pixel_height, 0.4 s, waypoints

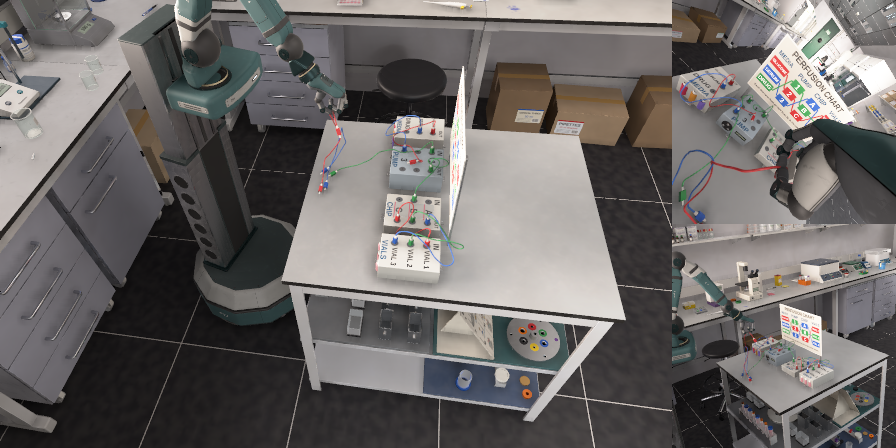R -49 874 1175, -2 99 -11, 97 -1 -25, 0, tips 18 37 106, 23 48 107, 7 45 63. Base. Camera 1173, -4 76 65, 100 5 0

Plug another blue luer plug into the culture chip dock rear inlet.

R326108353508524497501t501505498i498496497m500500500 B500500500
